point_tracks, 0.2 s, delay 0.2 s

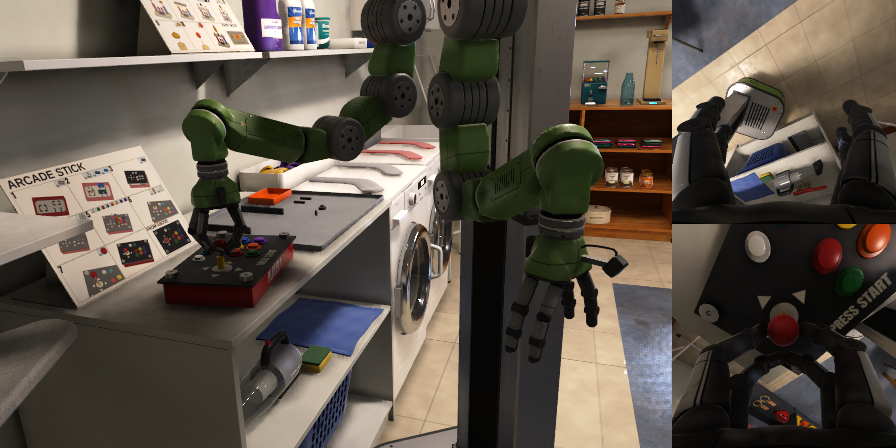R -233 50 1141, 5 96 29, 88 -18 43, 28, tips 18 -22 146, 18 22 146, -18 7 142, -18 -6 142. L 317 155 815, 5 95 29, -79 22 -58, 126, tips 18 74 147, 18 -74 147, -18 -74 147, -18 74 147. Base. Camera 477, -5 -96 -29
0: (214.1, 190.2, 1.106)
1: (209.1, 249.7, 1.130)
2: (231.9, 245.2, 1.151)
3: (0.018, -0.022, 0.146)
4: (0.018, 0.022, 0.146)
5: (-0.018, 0.007, 0.142)
6: (-0.018, -0.006, 0.142)
10: (558.0, 252.3, 0.780)
11: (522.7, 347.0, 0.772)
12: (579.1, 314.1, 0.857)
13: (0.018, 0.074, 0.147)
14: (0.018, -0.074, 0.147)
15: (-0.018, -0.074, 0.147)
16: (-0.018, 0.074, 0.147)
base: (0.000, 0.000, 0.000)

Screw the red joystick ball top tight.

0: (206.2, 190.6, 1.105)
1: (206.3, 247.0, 1.147)
2: (219.5, 248.6, 1.134)
3: (0.018, -0.010, 0.142)
4: (0.018, 0.004, 0.141)
5: (-0.018, 0.003, 0.140)
6: (-0.018, -0.003, 0.140)
10: (558.2, 252.3, 0.780)
11: (522.7, 346.9, 0.773)
12: (579.2, 314.1, 0.857)
